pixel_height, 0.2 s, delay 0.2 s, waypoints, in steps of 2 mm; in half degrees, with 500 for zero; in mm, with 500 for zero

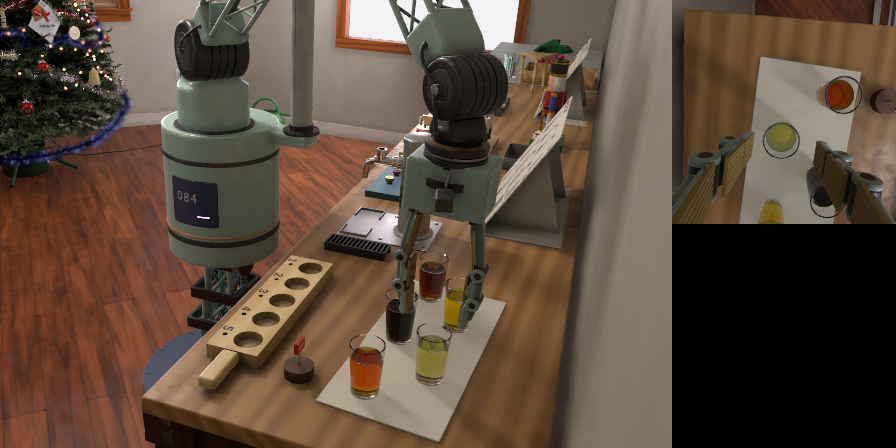R 174 543 920, -2 100 1, -91 -2 42, 80. Camera 1489, 1 41 91, 100 -4 0

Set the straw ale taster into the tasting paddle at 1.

R436305471498500498500
